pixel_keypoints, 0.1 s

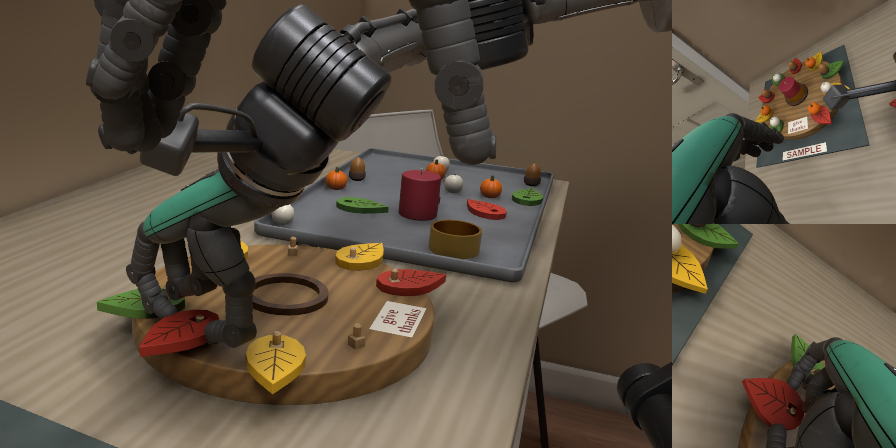R -104 81 527, -1 95 31, -80 -19 57, 22, tips 18 21 107, 17 72 108, 7 45 63, -10 43 55, -22 41 51. L -9 -38 263, -6 94 32, 100 8 -4, 96, tips 15 12 123, 21 -106 124, 4 -106 125, -13 -107 122, -28 -104 102. Base. Camera 282, 6 -94 -32

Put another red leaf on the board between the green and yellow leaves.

R350431501371677509346662493t501512496i502489496m500500500r500500500l501500500 L491050500 B500500500
